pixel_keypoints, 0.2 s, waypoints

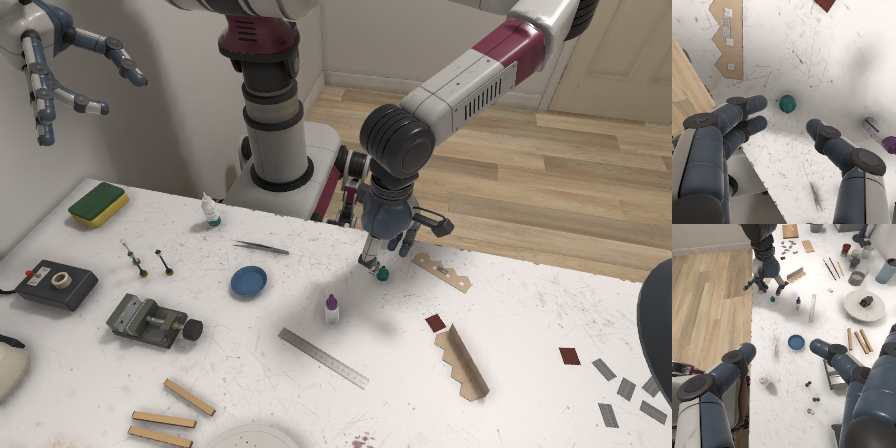R -289 -174 508, 78 58 25, -31 70 -65, 55, tips 0 -38 145, 23 102 130, 0 34 146, -23 102 130. L 82 50 661, 3 66 75, -59 62 -52, 39, tips 0 32 145, 23 -25 146, 0 -25 146, -23 -103 129. Camera 588, -1 -67 -75

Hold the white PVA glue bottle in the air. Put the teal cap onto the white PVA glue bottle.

R190202500297281497260319503t500501500i500502499m500500500r500502499 L548470502535559504551530498t500493499i500504500m500505500r500505504
